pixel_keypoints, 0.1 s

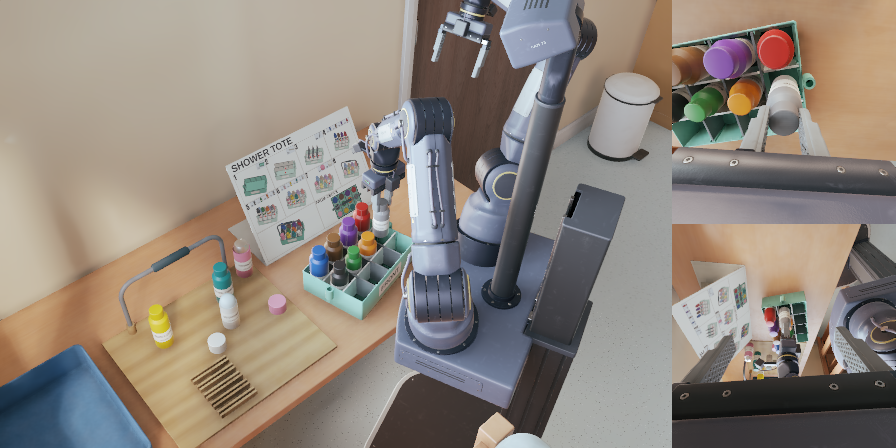R 306 -408 1763, -24 87 43, 77 44 -46, 110. L 121 -53 1809, 1 72 70, 76 -46 46, 30. Base. Camera 1412, 0 -72 -70

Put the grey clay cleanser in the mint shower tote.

R633192500 L546435516550481514539491517 B500500500
